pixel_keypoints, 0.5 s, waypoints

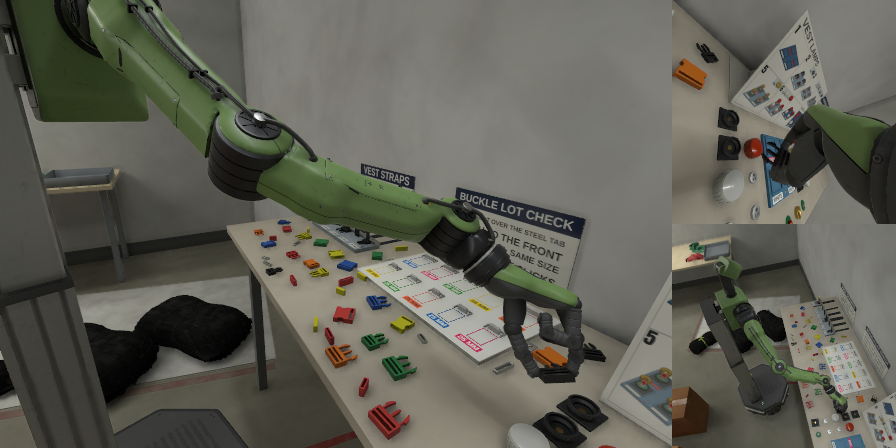R 282 184 427, 10 98 -19, 97 -14 -19, 18, tips 16 23 124, 16 68 125, 7 45 63, -10 43 55. Base. Camera 439, 1 -95 -32

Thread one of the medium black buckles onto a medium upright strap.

R667547462715687407725676450t502524493i503477492m500500500r500500500
